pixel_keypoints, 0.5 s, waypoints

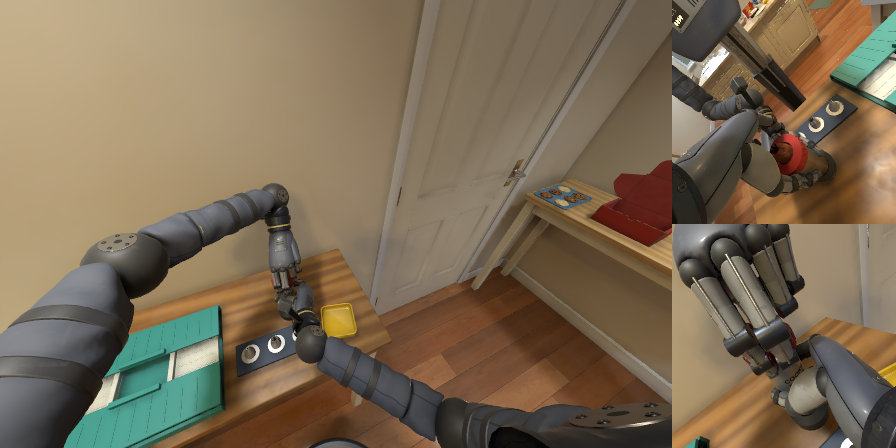R -160 203 671, -77 10 63, 46 -61 65, 24, tips 15 25 123, 23 61 124, 6 66 125, -10 44 55, -22 42 51. L -145 149 615, 2 76 65, -22 -63 74, 59, tips 15 -10 124, 24 -84 125, 6 -84 126, -10 -40 66, -21 -39 60. Base. Camera 1562, 0 -76 -65

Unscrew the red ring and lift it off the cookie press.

R474606500443605508448594493t500537485i498490497m499478487r500499500l500500500 L438533499448566488443593512t502469494i499515498m500516496r500500498l500500498 B500500500
